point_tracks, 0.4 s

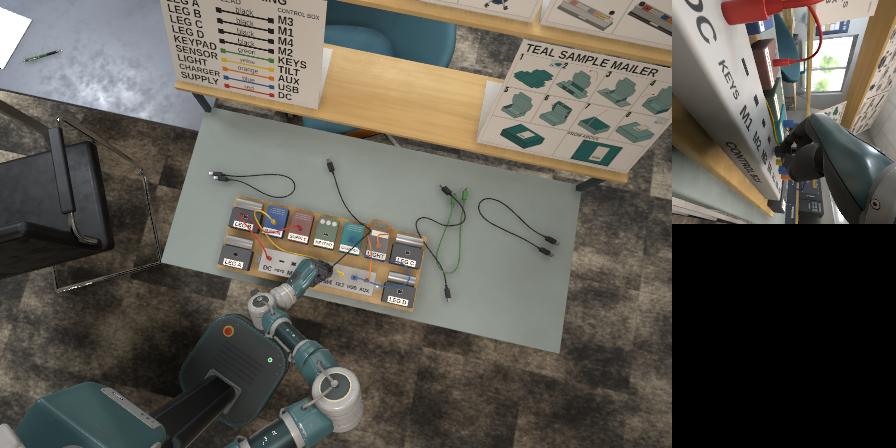R -26 145 1218, 75 14 64, 20 -98 -2, 0, tips 8 48 119, 14 67 127, 7 45 63, -10 43 56, -22 42 51. Base. Camera 2155, -1 -16 -99
0: (291.8, 270.8, 1.141)
1: (325.3, 277.0, 1.218)
2: (326.8, 270.2, 1.218)
3: (0.008, 0.048, 0.119)
4: (0.014, 0.067, 0.127)
5: (0.007, 0.045, 0.063)
6: (-0.010, 0.043, 0.056)
7: (-0.022, 0.042, 0.051)
base: (0.000, 0.000, 0.000)

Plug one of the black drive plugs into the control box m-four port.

0: (292.6, 274.0, 1.153)
1: (325.8, 280.3, 1.231)
2: (327.2, 273.5, 1.230)
3: (0.021, 0.078, 0.100)
4: (0.026, 0.015, 0.097)
7: (-0.021, 0.042, 0.051)
